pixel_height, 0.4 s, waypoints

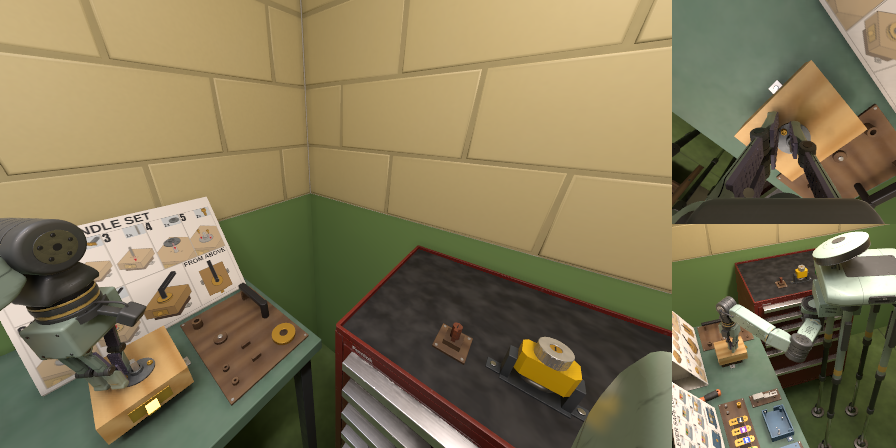R -371 385 236, 0 100 0, -9 0 100, 14. Base. Camera 475, 0 42 91, 100 0 0

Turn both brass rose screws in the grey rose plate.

R113372090500476500500 B500500500
